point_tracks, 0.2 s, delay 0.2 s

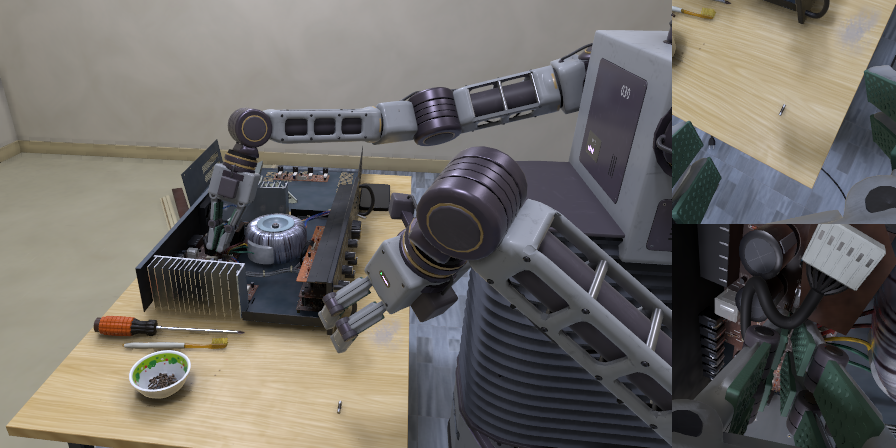R -230 33 1041, -28 95 13, 96 29 -4, 7. L 48 108 624, -29 54 79, 84 -24 48, 112. Camera 558, 0 -89 -45
0: (234.1, 181.4, 1.026)
1: (212.2, 237.7, 1.042)
2: (225.2, 241.6, 1.041)
10: (417.0, 265.0, 0.529)
11: (418.0, 296.6, 0.655)
12: (328.1, 332.7, 0.592)

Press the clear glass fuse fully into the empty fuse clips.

0: (233.6, 181.5, 1.026)
1: (214.1, 238.7, 1.041)
2: (225.0, 241.5, 1.042)
10: (417.0, 265.1, 0.529)
11: (418.1, 296.7, 0.655)
12: (328.1, 332.8, 0.592)
